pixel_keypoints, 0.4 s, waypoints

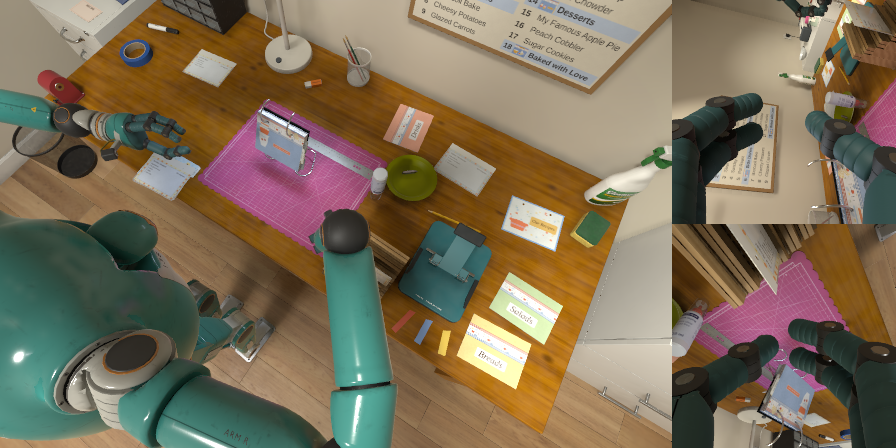R -6 23 715, -8 4 100, -90 43 -9, 7, tips 0 -13 144, 12 11 146, -12 11 146. L -337 -176 704, 98 21 -3, -8 48 87, 30, tips 0 24 145, 12 -23 147, -12 -23 146. Base. Camera 948, -1 -35 -94

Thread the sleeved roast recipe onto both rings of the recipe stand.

R514543508524533503514549508t500497501i500503501m500503501 L282347477337396498332374486t500499500i500500500m500500500 B500500500
